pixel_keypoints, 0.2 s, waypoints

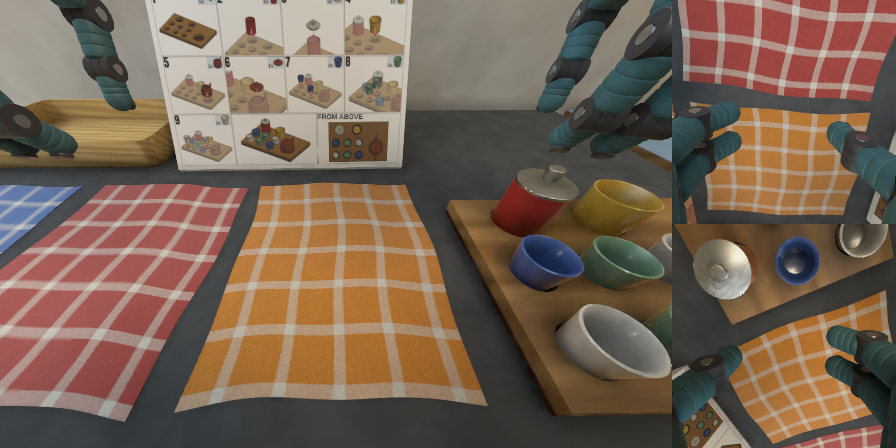R 169 -82 159, -1 70 72, -33 68 -66, 57, tips 0 -38 145, 12 37 146, -12 37 146. L -182 -82 158, 0 70 72, -2 -72 70, 59, tips 0 39 145, 12 -38 146, -12 -38 147. Base. Head 0 46. Camera 1035, 0 -70 -72

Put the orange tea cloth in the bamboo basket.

R911052557707314531746375521t500502500i500500500m500499500 L077051558287315509211373551t500496500i500503500m500504500 B500500500
